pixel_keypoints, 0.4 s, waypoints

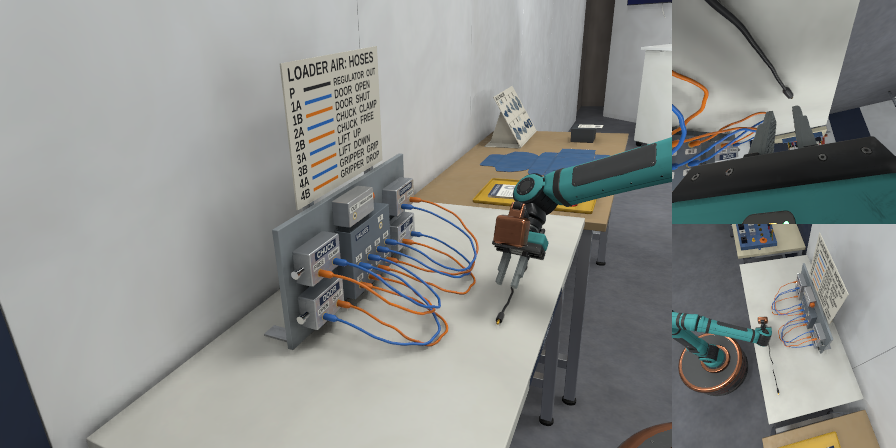R 391 129 1181, -39 89 -25, 77 17 -61, 24. Camera 650, -8 -93 -36

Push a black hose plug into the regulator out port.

R674538486654610477674614481
